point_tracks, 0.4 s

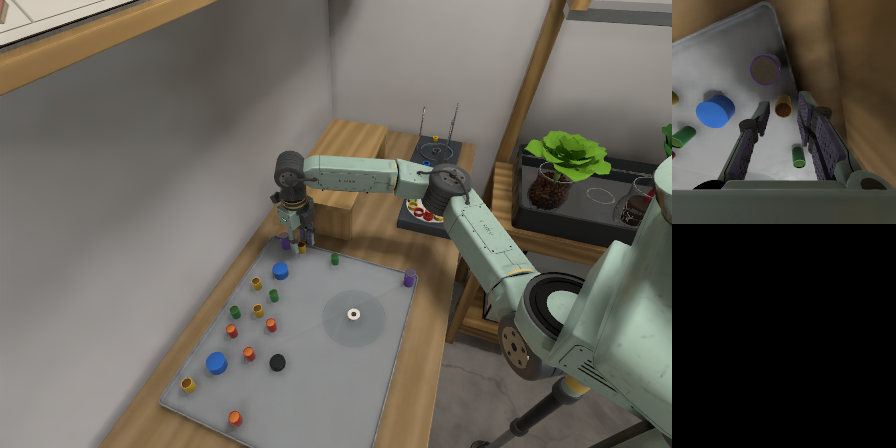R -98 50 967, 3 71 71, 64 -56 53, 36. Base. Camera 762, -3 -70 -71
0: (295.2, 209.5, 0.882)
1: (293.0, 247.0, 0.952)
2: (306.9, 235.2, 0.982)
base: (0.000, 0.000, 0.000)

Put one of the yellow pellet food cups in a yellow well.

0: (295.4, 210.8, 0.885)
1: (295.7, 245.8, 0.960)
2: (304.6, 238.3, 0.979)
